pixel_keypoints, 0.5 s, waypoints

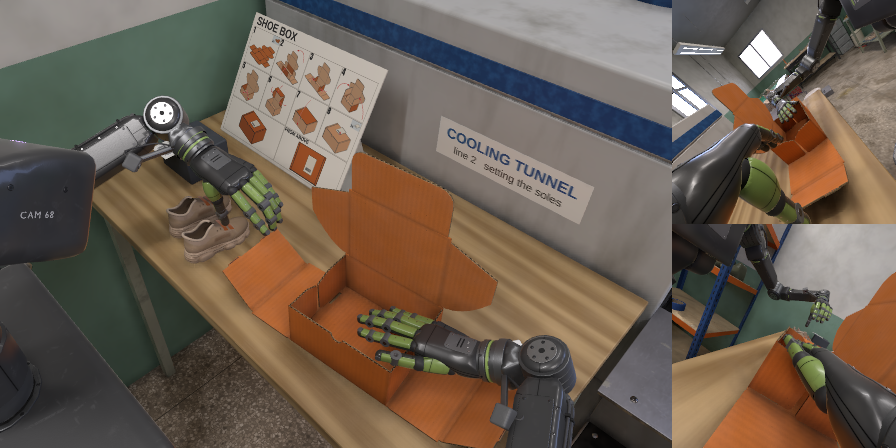R 104 237 854, -49 57 66, -73 -68 5, 28, tips 55 104 74, 26 141 100, 4 153 102, -18 145 98, -40 124 84. L -159 -1 948, 32 81 49, -74 -11 67, 96, tips 15 12 123, 21 -105 124, 4 -106 125, -13 -106 122, -28 -104 103. Base. Camera 770, 0 -74 -67

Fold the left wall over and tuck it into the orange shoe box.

R612683508576749505552714506t499499502i500502496m500499500r500500500l498505490 L380423528400517504434507491t500500500i500500500m500500500r500500500l500499500 B500500500
